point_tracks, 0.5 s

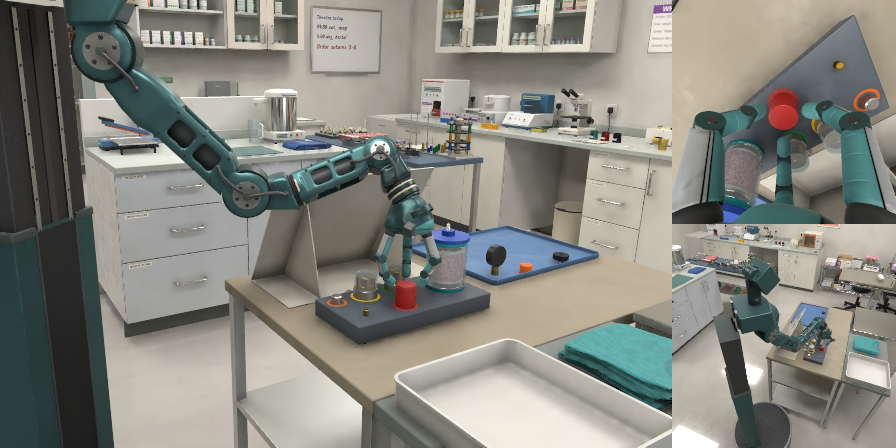R 138 102 1178, -1 97 26, -80 -17 57, 50, tips 0 -33 153, 29 17 153, -29 16 152. Base. Camera 508, 1 -97 -26
0: (408.1, 216.0, 1.147)
1: (421.0, 278.9, 1.158)
2: (390.2, 271.3, 1.198)
3: (0.000, -0.033, 0.153)
4: (0.029, 0.017, 0.153)
5: (-0.029, 0.016, 0.152)
base: (0.000, 0.000, 0.000)

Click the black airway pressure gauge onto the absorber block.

0: (409.9, 158.4, 1.147)
1: (420.0, 221.3, 1.162)
2: (394.4, 216.6, 1.195)
3: (0.000, -0.025, 0.150)
4: (0.020, 0.011, 0.150)
5: (-0.020, 0.012, 0.149)
